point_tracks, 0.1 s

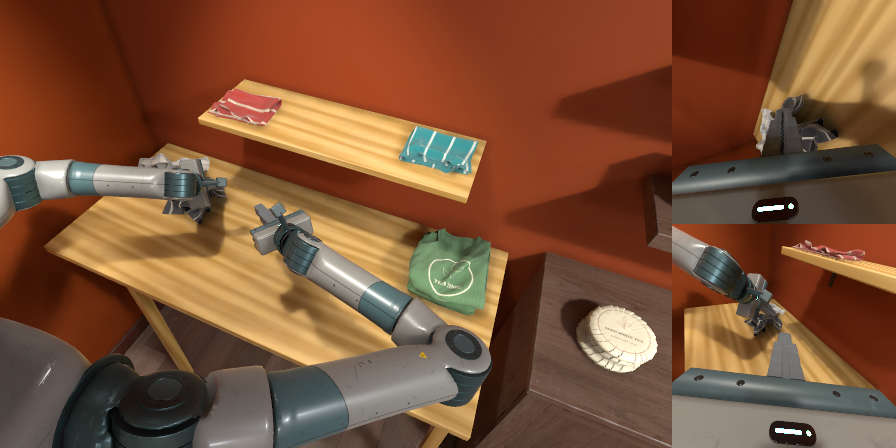R -188 -34 1026, -49 -37 79, 86 -38 36, 0. L -381 -123 1253, -1 -11 99, 21 97 11, 2. Base. Camera 983, 2 -67 -74
0: (277.8, 227.5, 0.932)
1: (255.7, 210.7, 1.023)
2: (263.1, 207.8, 1.030)
10: (197.3, 183.1, 1.134)
11: (210.8, 186.1, 1.254)
12: (209.0, 179.0, 1.252)
base: (0.000, 0.000, 0.000)

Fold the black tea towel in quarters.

0: (277.8, 227.5, 0.932)
1: (255.8, 210.7, 1.023)
2: (263.1, 207.8, 1.030)
10: (189.5, 173.9, 1.081)
11: (205.1, 181.4, 1.201)
12: (202.6, 174.9, 1.200)
